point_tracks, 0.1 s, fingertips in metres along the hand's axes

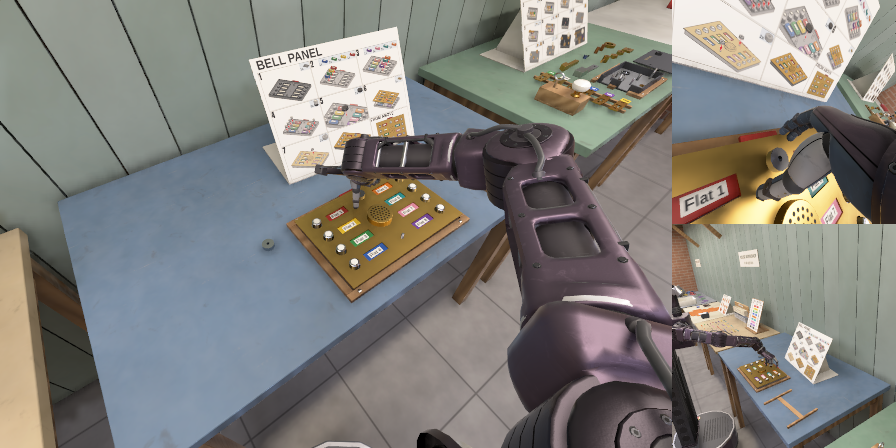R 56 -76 757, 0 64 77, 24 -75 62, 66, tips 12 -1 105, 21 78 106, 6 77 106, -8 34 51, -18 33 46. Base. Camera 567, 0 -65 -76
0: (361.5, 150.1, 0.664)
1: (354.8, 203.9, 0.730)
2: (361.9, 179.2, 0.783)
3 thumb: (0.012, -0.001, 0.105)
4 index: (0.021, 0.078, 0.106)
5 middle: (0.006, 0.077, 0.106)
6 ring: (-0.008, 0.034, 0.051)
7 little: (-0.018, 0.033, 0.046)
base: (0.000, 0.000, 0.000)

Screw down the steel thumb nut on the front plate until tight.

0: (361.4, 149.4, 0.666)
1: (354.5, 204.9, 0.729)
2: (362.9, 175.8, 0.790)
3 thumb: (0.013, -0.010, 0.103)
4 index: (0.020, 0.089, 0.104)
5 middle: (0.006, 0.090, 0.105)
6 ring: (-0.008, 0.034, 0.053)
7 little: (-0.018, 0.033, 0.050)
